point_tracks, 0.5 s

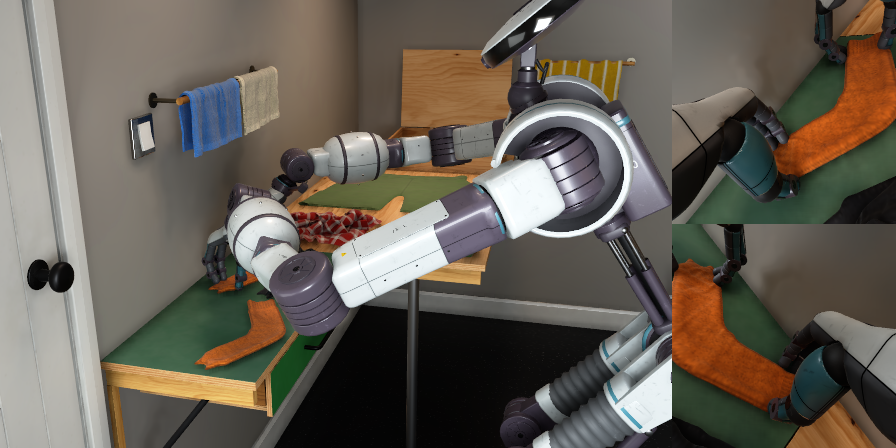R -210 66 2048, 3 95 32, -98 9 -19, 49, tips 21 23 153, 30 93 155, 6 93 154. L -265 137 1829, 1 95 31, 73 20 -65, 50, tips 21 -23 153, 30 -93 154, 6 -93 154. Base. Camera 1491, -2 -95 -31
0: (257.1, 205.4, 2.010)
1: (272.1, 245.4, 2.055)
2: (247.2, 247.8, 2.042)
3: (0.021, 0.023, 0.153)
4: (0.030, 0.093, 0.155)
5: (0.006, 0.093, 0.154)
10: (225.8, 232.3, 1.792)
11: (237.6, 281.6, 1.806)
12: (219.6, 274.5, 1.852)
13: (0.021, -0.023, 0.153)
14: (0.030, -0.093, 0.154)
15: (0.006, -0.093, 0.154)
base: (0.000, 0.000, 0.000)

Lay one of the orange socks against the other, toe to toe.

0: (257.2, 206.9, 2.012)
1: (272.4, 246.8, 2.056)
2: (247.4, 249.3, 2.043)
3: (0.022, 0.023, 0.153)
10: (226.0, 234.7, 1.794)
11: (237.7, 284.0, 1.808)
12: (219.8, 276.9, 1.853)
13: (0.021, -0.022, 0.153)
